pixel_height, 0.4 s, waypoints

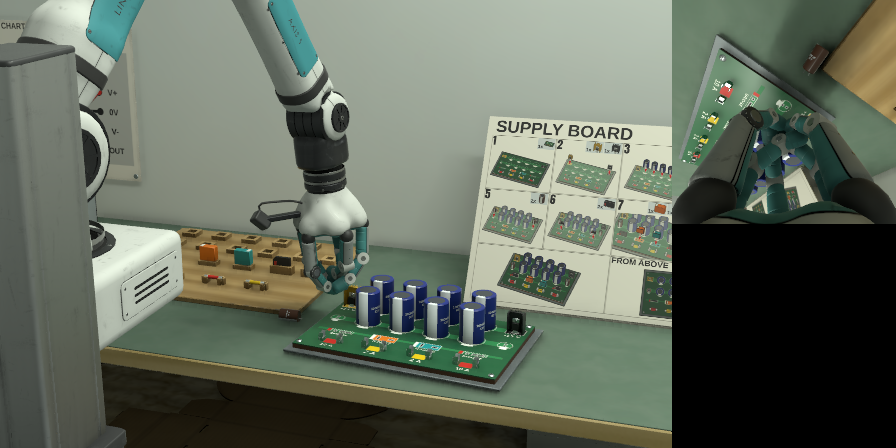R -4 543 1452, 10 100 2, 68 -8 73, 7, tips 0 -8 141, 6 3 142, -8 3 137, -11 -13 134, 16 8 123. Base. Camera 607, 0 30 96, 100 1 0

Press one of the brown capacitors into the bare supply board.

R336287061500500500500t500497505i505493505m515507510r504522512l472489524 B500500500
